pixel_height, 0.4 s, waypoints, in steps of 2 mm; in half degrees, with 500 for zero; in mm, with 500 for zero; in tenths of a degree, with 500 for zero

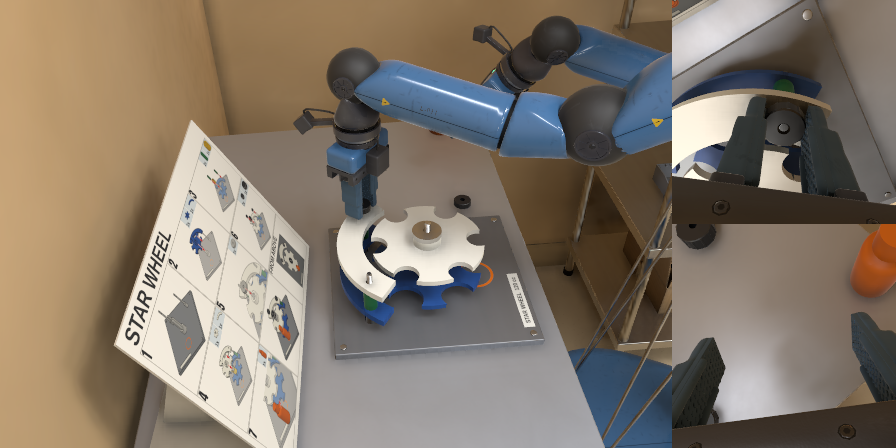R 192 645 1052, -55 77 33, 51 0 86, 94. L -3 651 815, 0 100 0, 60 0 80, 28. Base. Camera 1611, -4 65 76, 100 7 0

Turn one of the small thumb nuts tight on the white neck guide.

R462114483 L360202480500534500472 B500500500
